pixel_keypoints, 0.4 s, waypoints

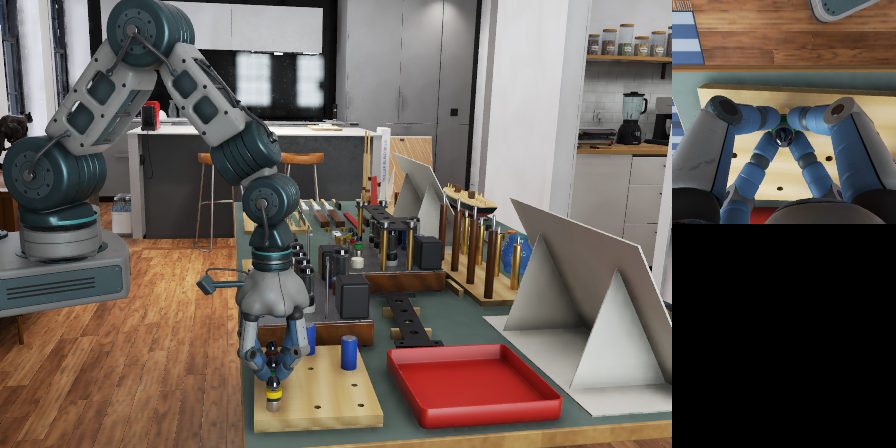R -97 218 945, -2 98 21, 58 -16 80, 16, tips 0 -18 156, 18 0 157, 0 17 157, -18 0 156. Base. Camera 470, 2 -98 -21

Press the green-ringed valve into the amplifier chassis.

R436545498431660504441654492t500522487i465500475m500465475r533500476 B500500500
